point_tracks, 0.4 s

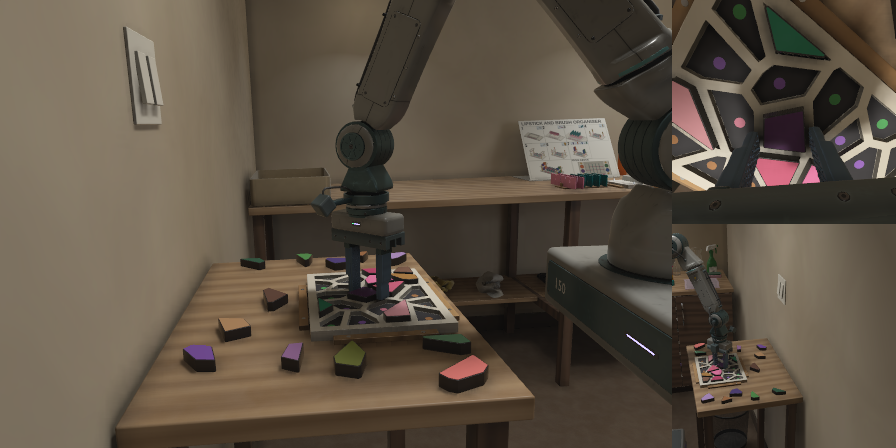R 51 100 798, 4 98 20, -72 -11 68, 47. Base. Camera 288, -3 -98 -20
0: (365.6, 211.8, 0.775)
1: (384.1, 290.6, 0.775)
2: (351.6, 282.2, 0.821)
base: (0.000, 0.000, 0.000)

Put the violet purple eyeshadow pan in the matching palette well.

0: (359.9, 195.5, 0.762)
1: (378.7, 275.6, 0.762)
2: (346.0, 268.0, 0.809)
